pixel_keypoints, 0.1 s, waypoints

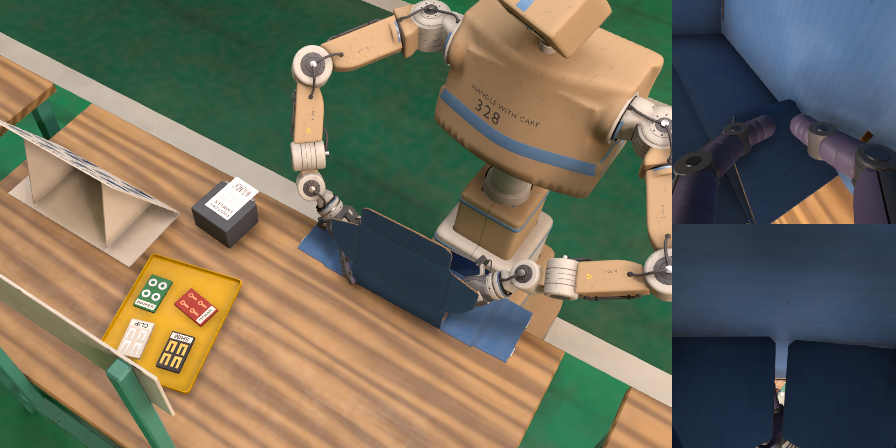R 88 78 1754, 63 72 29, 54 -68 50, 126, tips 0 -88 137, 0 84 139. L 222 178 1648, -79 28 54, 60 52 61, 10, tips 0 13 146, 0 -14 147. Base. Camera 2333, 0 -58 -81

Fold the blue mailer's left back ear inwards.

R504494500519579501550516500t500523509i500461510 L649594501607619502599608499t500501500i500500500 B500500500
